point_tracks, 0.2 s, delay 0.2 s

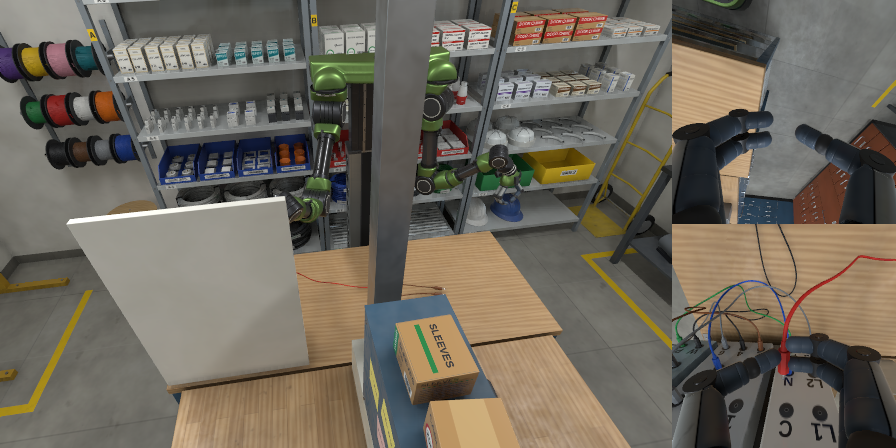R -221 145 1182, -4 83 55, 97 -10 21, 5, tips 0 -11 128, 12 10 130, -12 10 131. L 752 -91 1609, 10 89 44, 95 -22 22, 22, tips 0 20 130, 12 -19 131, -12 -19 130. Base. Camera 1113, -3 -78 -63
0: (263.7, 237.7, 1.116)
1: (262.4, 268.5, 1.179)
2: (270.1, 267.6, 1.184)
3: (0.000, -0.011, 0.128)
4: (0.012, 0.010, 0.130)
5: (-0.012, 0.010, 0.131)
10: (509.6, 176.3, 1.556)
11: (510.7, 201.3, 1.614)
12: (502.6, 203.2, 1.605)
13: (0.000, 0.020, 0.130)
14: (0.012, -0.019, 0.131)
15: (-0.012, -0.019, 0.130)
base: (0.000, 0.000, 0.000)

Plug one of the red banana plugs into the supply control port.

0: (264.2, 249.1, 1.085)
1: (263.4, 280.2, 1.147)
2: (269.9, 279.4, 1.152)
3: (0.000, -0.002, 0.122)
4: (0.012, 0.003, 0.126)
5: (-0.012, 0.001, 0.125)
10: (509.6, 176.2, 1.557)
11: (510.7, 201.2, 1.614)
12: (502.6, 203.1, 1.605)
14: (0.012, -0.020, 0.130)
15: (-0.012, -0.020, 0.130)
